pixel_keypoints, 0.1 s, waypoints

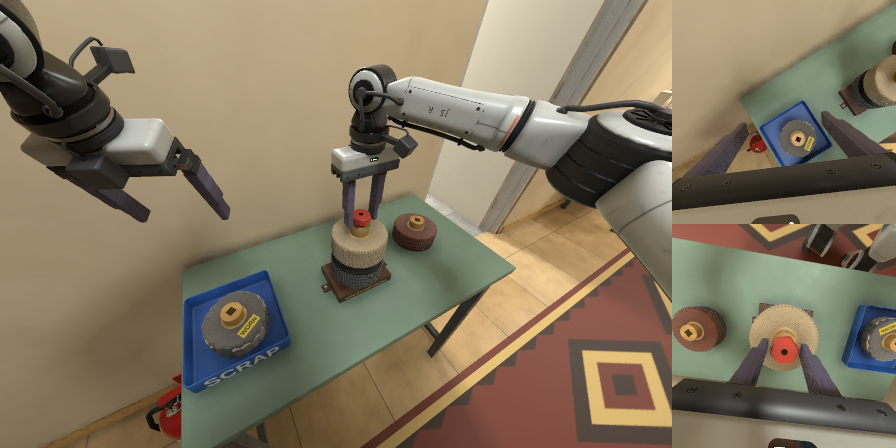R 58 -16 521, 0 76 65, -89 30 -35, 55. L -263 -21 384, -3 47 88, 100 -3 5, 127. Base. Head -7 41. Camera 554, 0 -75 -66

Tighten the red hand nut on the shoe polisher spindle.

R528418500530486487517491514 L292406502390478501304482502 B500500500 E499500
